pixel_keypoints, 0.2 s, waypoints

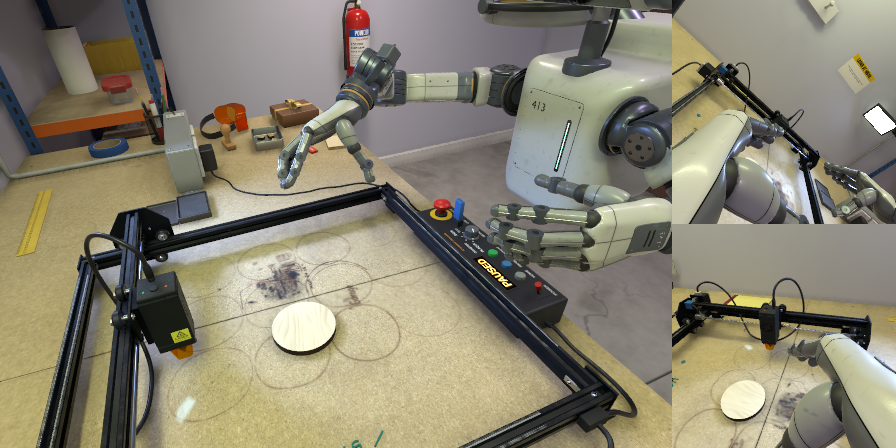R -10 -70 629, 10 99 -9, -96 7 -28, 96, tips 15 -21 118, 21 113 121, 4 115 120, -13 115 117, -28 110 98. L 220 -31 460, -70 -32 64, 71 -39 58, 96, tips 15 12 123, 21 -106 124, 4 -106 125, -13 -107 122, -28 -104 102. Camera 480, -5 -83 -56

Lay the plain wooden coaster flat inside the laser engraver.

done
